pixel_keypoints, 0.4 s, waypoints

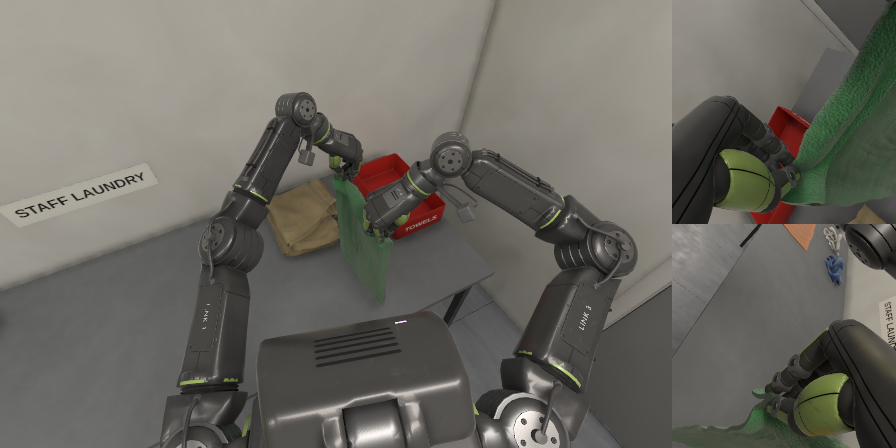R 98 24 704, -3 51 86, -93 29 -20, 0, tips 15 40 125, 22 52 126, 3 50 126, -13 47 122, -27 48 109. L 21 -120 825, -3 49 87, -100 3 -5, 0, tips 18 -46 122, 16 -60 127, 3 -50 124, -13 -48 122, -27 -50 109. Base. Camera 973, -4 -64 -77

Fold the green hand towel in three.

R536486495533528497524532497t505534483i496478490m502490495 L494389497489439497497439497t501476487i503523491m501506496r500500500l500500500 B500500500
